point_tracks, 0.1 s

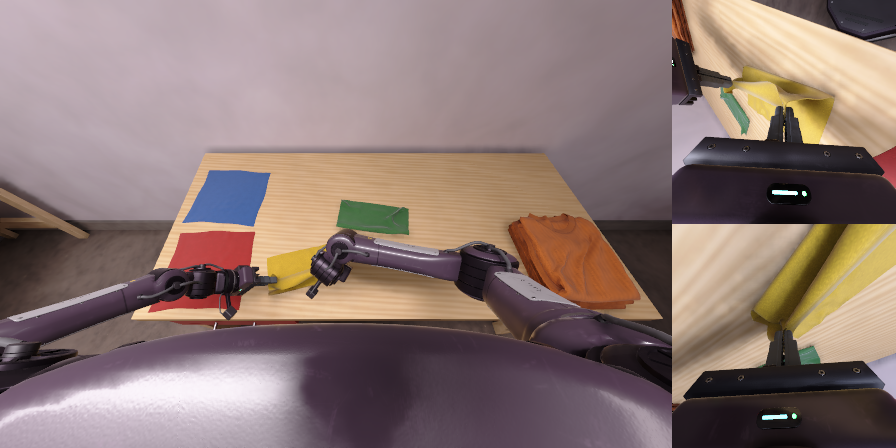R -3 131 755, 9 10 99, -86 -49 13, 2. L -206 183 720, 67 16 73, -69 51 52, 2. Base. Head 0 58. Camera 1594, 0 -53 -85
0: (330.2, 264.9, 0.636)
1: (337.0, 263.7, 0.754)
2: (331.5, 260.3, 0.756)
10: (233.9, 280.8, 0.632)
11: (269.2, 281.2, 0.726)
12: (272.9, 278.6, 0.714)
base: (0.000, 0.000, 0.000)
head: (0.000, 1.014)

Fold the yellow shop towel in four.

0: (328.6, 258.3, 0.653)
1: (335.8, 259.3, 0.769)
2: (330.9, 256.3, 0.773)
10: (234.8, 274.7, 0.651)
11: (268.8, 276.0, 0.745)
12: (272.9, 273.1, 0.733)
